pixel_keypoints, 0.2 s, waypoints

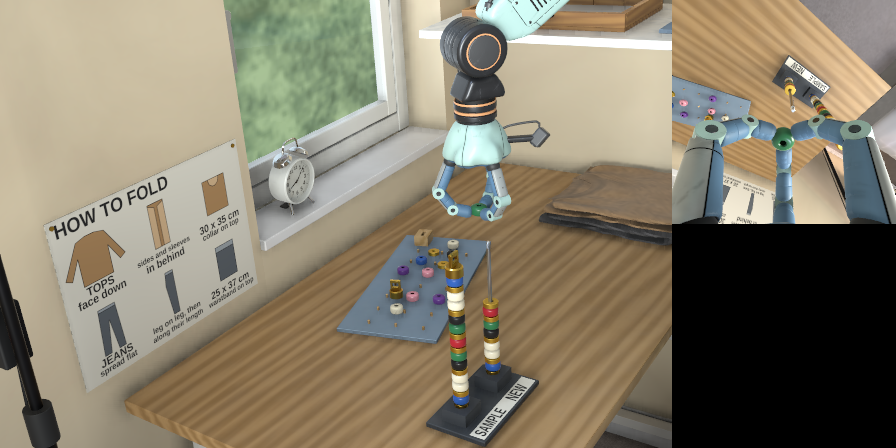R 210 -12 1285, 10 91 40, -54 39 -75, 19, tips 0 -18 132, 15 8 132, -15 8 132. Base. Camera 817, -10 -91 -40

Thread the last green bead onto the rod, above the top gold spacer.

R646373490652485486645494495t500503498i496498498m505497498 B500500500
